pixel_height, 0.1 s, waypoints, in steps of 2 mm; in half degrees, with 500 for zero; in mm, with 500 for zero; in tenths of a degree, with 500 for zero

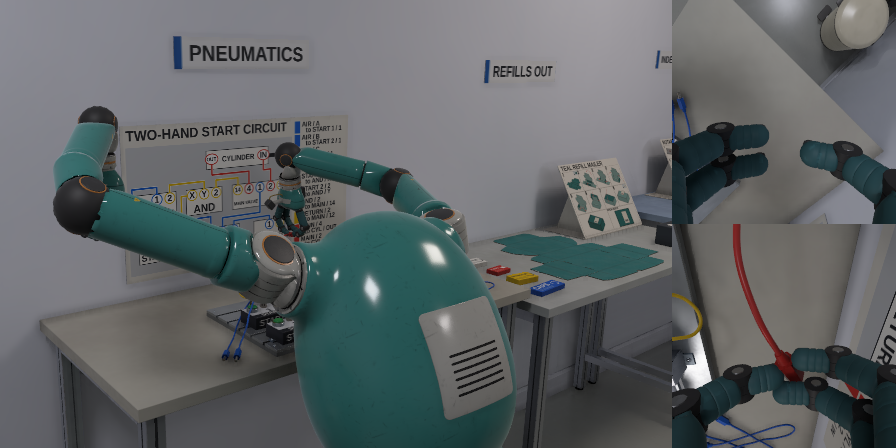R -108 507 1948, 5 98 21, -69 -12 71, 0, tips 0 -9 130, 12 13 132, -12 -1 128. L -458 388 1415, 1 100 0, -98 1 19, 21, tips 0 20 130, 12 -18 130, -12 -18 131. Base. Camera 1489, 0 24 97, 100 -2 0

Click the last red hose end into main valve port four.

R302230502471503516500t500517487i500479487m500492494 L104240551500500500499t500500500i500500500m500500500 B500500500
